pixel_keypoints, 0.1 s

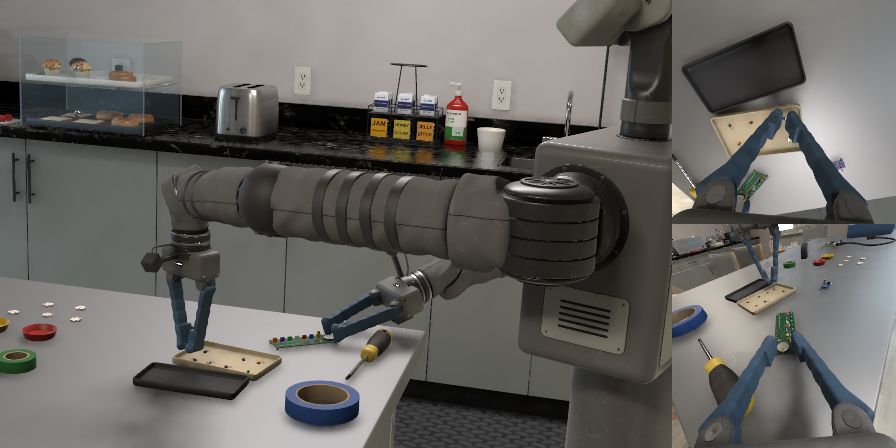R -2 188 1820, -86 38 -35, -45 -22 87, 24. L -241 197 1667, -3 98 21, -74 -17 66, 6. Camera 615, 5 -97 -22

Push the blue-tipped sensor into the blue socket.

R553618501504665501493654501 L358574505352674506364681504
